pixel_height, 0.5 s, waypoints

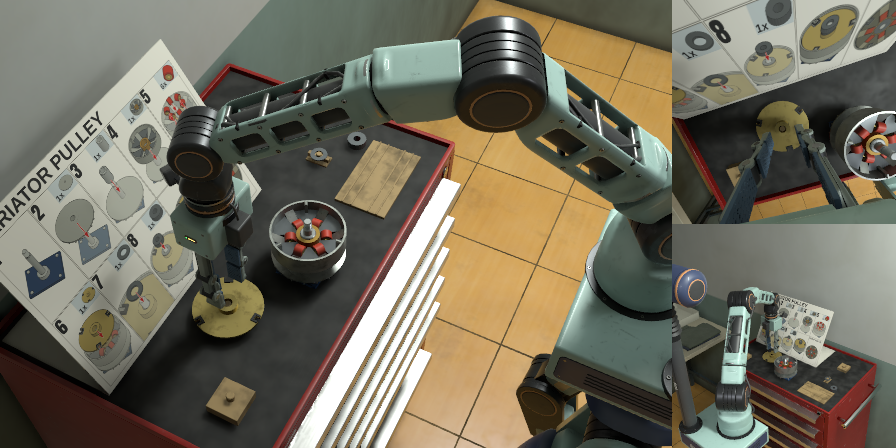R -159 1006 694, 0 100 0, 50 0 87, 40. Base. Camera 1085, 0 78 62, 100 0 0

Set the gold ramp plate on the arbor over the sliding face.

R226296043500495501500 B500500500
